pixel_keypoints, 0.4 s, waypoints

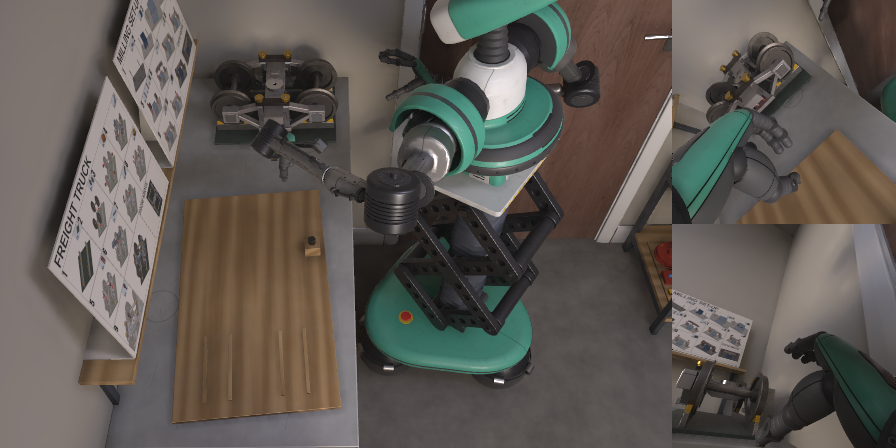R 141 -401 1827, -98 19 5, -18 -77 -61, 96, tips 15 -12 123, 21 106 124, 4 106 125, -13 107 122, -28 104 102. L -117 -128 1555, -3 63 78, -8 77 -63, 32, tips 15 -24 124, 23 -70 125, 6 -70 125, -10 -40 66, -22 -39 59. Base. Camera 1299, -1 -61 -79

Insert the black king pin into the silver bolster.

R592268500552309500547252500t500500500i500500500m500500500r500500500l500500500 L470452461472512470475487466t500500500i500500500r500500500l500500500 B500500500
